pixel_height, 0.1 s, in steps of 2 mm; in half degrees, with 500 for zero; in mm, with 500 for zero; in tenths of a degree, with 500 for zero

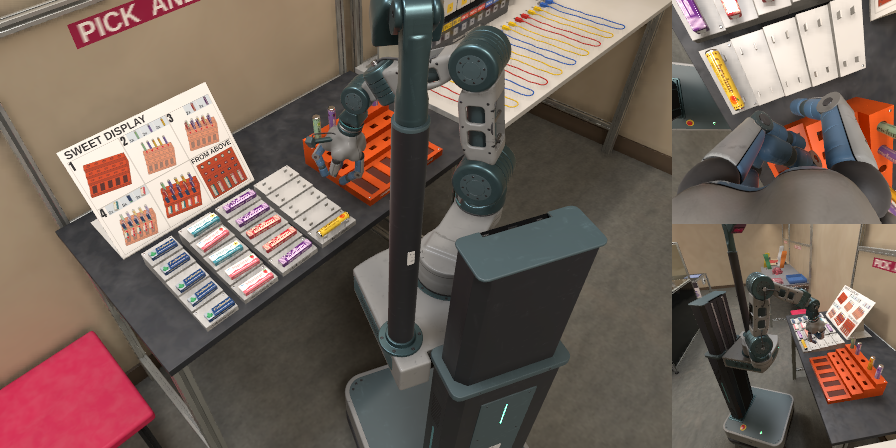R -58 915 1077, -28 96 8, 33 1 94, 0, tips 0 23 126, 24 0 158, 0 -18 94, -24 0 158. Base. Camera 1875, -4 71 70, 100 6 0

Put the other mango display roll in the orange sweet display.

R335181478483511501501t500506493i500500500m500495501r500500501 B500500500
